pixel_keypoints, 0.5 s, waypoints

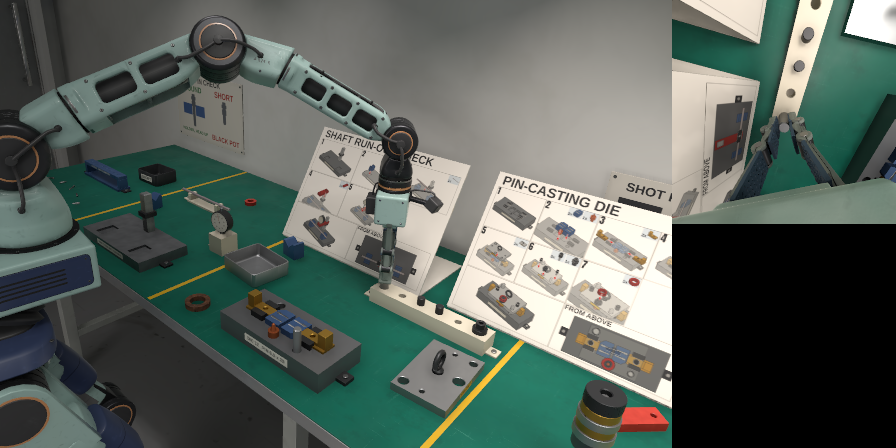R 104 97 1070, -4 91 42, -20 41 -89, 17. Base. Camera 601, 5 -91 -42

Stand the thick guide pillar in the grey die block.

R554464485549541481548550488 B500500500
